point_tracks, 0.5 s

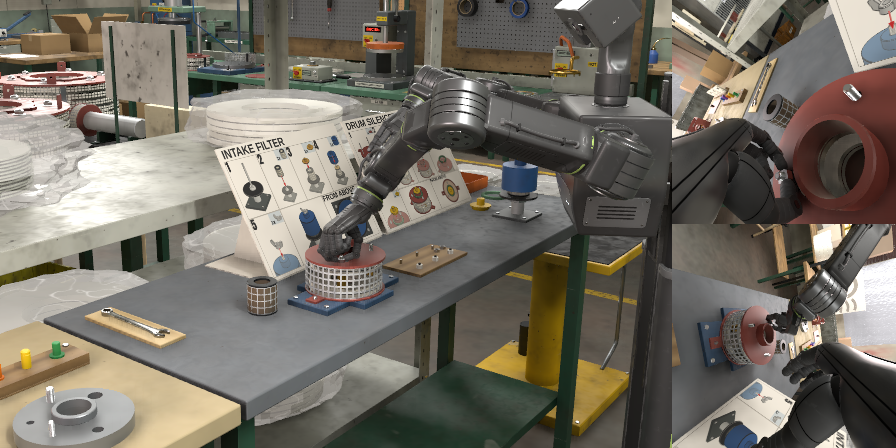R 106 -139 1851, -53 76 37, -27 27 -93, 72, tips 13 -3 104, 18 82 105, 4 81 105, -11 82 102, -23 82 89. L 11 76 1644, 6 99 11, 95 -9 30, 3, tips 14 -28 90, 16 -50 91, 5 -36 61, -8 -34 54, -18 -33 49. Base. Camera 614, 1 -96 -28
0: (415.0, 113.7, 1.806)
1: (388.4, 154.7, 1.894)
2: (379.2, 163.1, 1.808)
3: (0.013, -0.003, 0.104)
4: (0.018, 0.082, 0.105)
5: (0.004, 0.081, 0.105)
6: (-0.011, 0.082, 0.102)
7: (-0.023, 0.082, 0.089)
10: (336.9, 200.4, 1.631)
11: (346.2, 262.0, 1.647)
12: (334.8, 263.2, 1.640)
13: (0.014, -0.028, 0.090)
14: (0.016, -0.050, 0.091)
15: (0.005, -0.036, 0.061)
16: (-0.008, -0.034, 0.054)
17: (-0.018, -0.033, 0.049)
base: (0.000, 0.000, 0.000)

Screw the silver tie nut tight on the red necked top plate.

0: (415.2, 113.8, 1.805)
1: (388.5, 154.7, 1.892)
2: (379.3, 163.2, 1.807)
3: (0.013, -0.004, 0.104)
4: (0.018, 0.082, 0.104)
5: (0.004, 0.082, 0.105)
6: (-0.010, 0.081, 0.102)
10: (346.9, 201.0, 1.627)
11: (343.4, 263.8, 1.636)
12: (335.2, 261.7, 1.648)
13: (0.015, -0.038, 0.085)
14: (0.017, -0.042, 0.087)
15: (0.005, -0.036, 0.055)
16: (-0.008, -0.034, 0.051)
17: (-0.018, -0.033, 0.046)
